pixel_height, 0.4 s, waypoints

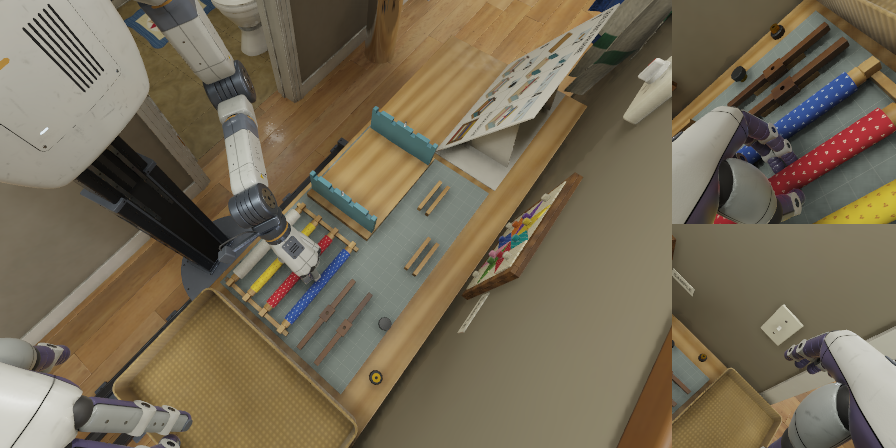R -178 283 -26, 0 100 0, 90 0 -44, 96, tips 15 -12 123, 21 106 124, 4 106 125, -13 107 122, -28 104 102. L -97 770 187, 0 100 0, -77 0 64, 21, tips 15 -28 124, 23 -64 125, 6 -65 125, -10 -40 66, -21 -39 59. Base. Camera 802, -2 93 37, 100 2 0

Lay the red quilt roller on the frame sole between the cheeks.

R110391520t500500500 L299268045500500500483t501485496i499507498m499506498r500500495l501500496 B500499500
